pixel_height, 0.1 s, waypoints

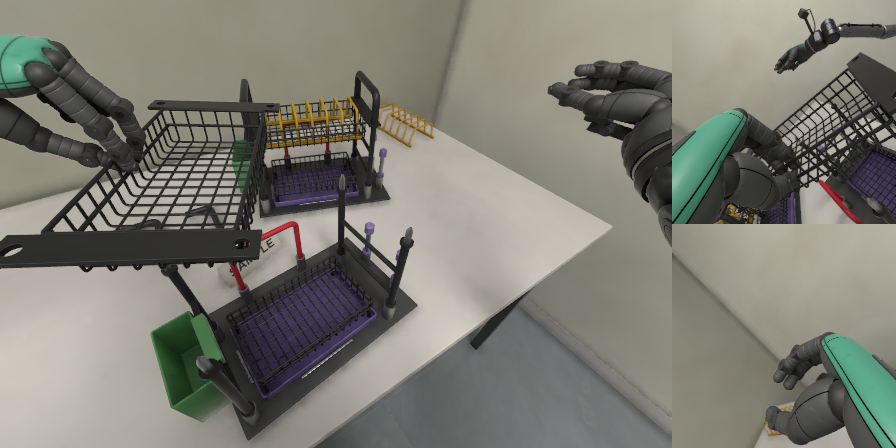R 293 124 369, -48 6 88, 86 -17 48, 25, tips 15 27 124, 23 67 125, 6 67 125, -10 40 66, -22 39 59. L -211 149 241, 41 89 19, -87 45 -20, 0, tips 13 -39 123, 24 -52 125, 5 -55 126, -10 -41 57, -21 -38 54. Base. Head 0 34. Camera 486, 0 71 71, 100 0 0

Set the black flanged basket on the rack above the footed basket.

R572084362499501500501t500500500i500499500m500500500r500500500l501500499 L148159340501528497500t504482492i497511496m500510495r500500500l501500500 B500500499 E496500
